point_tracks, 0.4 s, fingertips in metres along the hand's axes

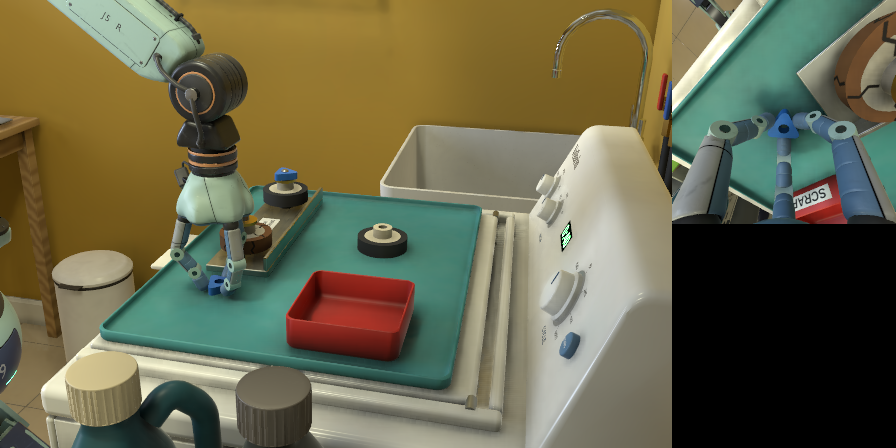R -152 72 949, -1 93 38, 99 -3 11, 24, tips 0 -20 147, 17 10 147, -17 10 147. Base. Camera 1379, 1 -93 -38
0: (213.9, 191.3, 0.904)
1: (201.6, 278.6, 0.946)
2: (235.5, 277.2, 0.951)
3 thumb: (0.000, -0.020, 0.147)
4 index: (0.017, 0.010, 0.147)
5 middle: (-0.017, 0.010, 0.147)
base: (0.000, 0.000, 0.000)

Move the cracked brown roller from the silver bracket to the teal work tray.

0: (210.9, 154.9, 0.891)
1: (178.6, 246.7, 0.930)
2: (256.2, 242.6, 0.941)
3 thumb: (0.000, -0.048, 0.146)
4 index: (0.042, 0.025, 0.146)
5 middle: (-0.042, 0.024, 0.146)
